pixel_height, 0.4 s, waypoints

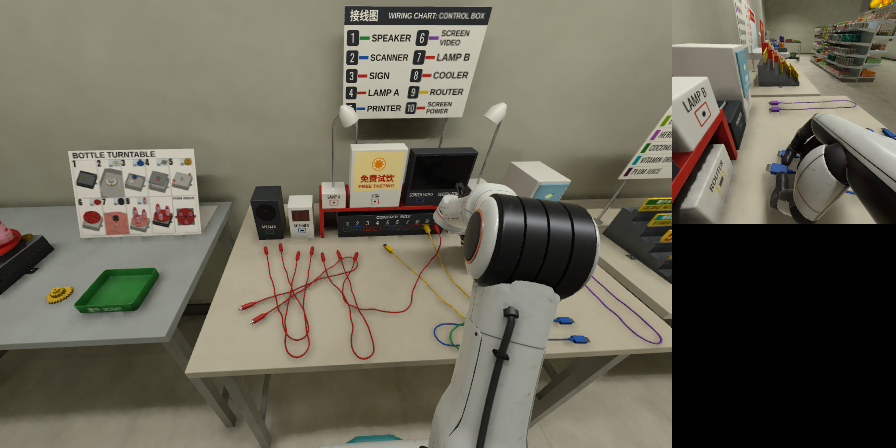R 484 592 664, 17 84 51, 95 0 -32, 3, tips 24 48 155, 26 82 157, 9 62 92, -14 58 82, -30 58 74. Base. Head -3 37. Camera 622, 0 60 80, 100 0 0

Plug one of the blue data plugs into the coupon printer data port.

R504238042498484502497t501508496i501492496m500503497r499502498l500502498 B500500500
